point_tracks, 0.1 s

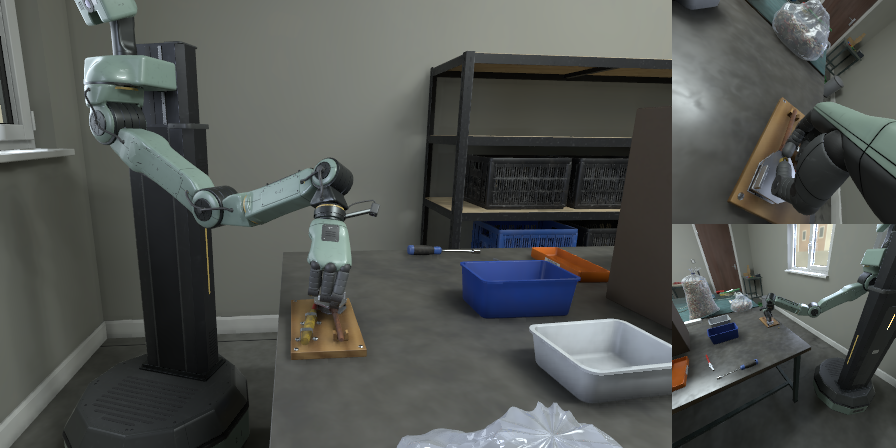R -8 158 811, -10 96 27, 3 28 -96, 0, tips 22 43 128, 24 70 130, 8 52 90, -13 49 79. Base. Camera 361, 1 -98 -22
0: (337.3, 245.6, 0.779)
1: (330.9, 300.2, 0.821)
2: (331.1, 304.8, 0.801)
3: (0.022, 0.043, 0.128)
4: (0.024, 0.070, 0.130)
5: (0.008, 0.052, 0.090)
6: (-0.013, 0.049, 0.079)
base: (0.000, 0.000, 0.000)

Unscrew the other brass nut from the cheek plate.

0: (337.1, 246.2, 0.777)
1: (329.6, 300.8, 0.819)
2: (332.7, 305.5, 0.801)
3: (0.024, 0.056, 0.121)
4: (0.027, 0.057, 0.123)
5: (0.008, 0.051, 0.086)
6: (-0.013, 0.049, 0.075)
